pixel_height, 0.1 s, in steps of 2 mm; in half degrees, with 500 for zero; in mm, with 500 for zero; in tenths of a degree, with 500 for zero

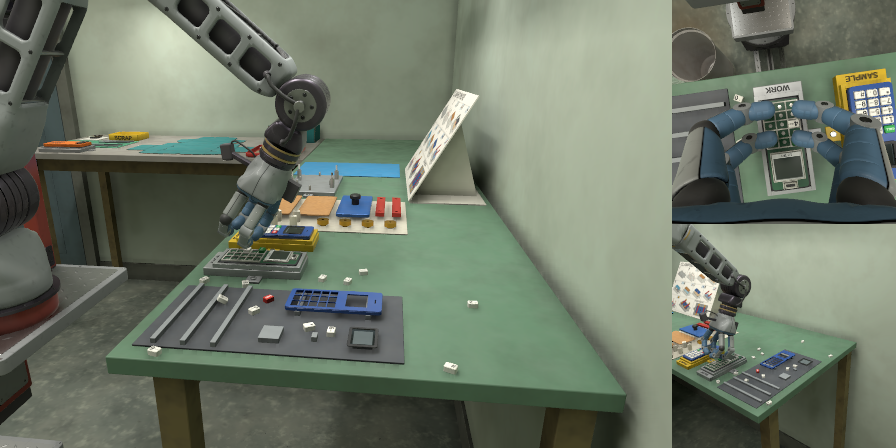R -160 268 754, -45 89 10, 23 0 97, 16, tips 18 -16 131, 18 16 130, -18 16 131, -18 -16 130. Base. Camera 1141, 0 31 95, 100 0 0

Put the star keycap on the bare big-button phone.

R249243439500523500501t500500500i500501500m500500500r500500500 B500500500
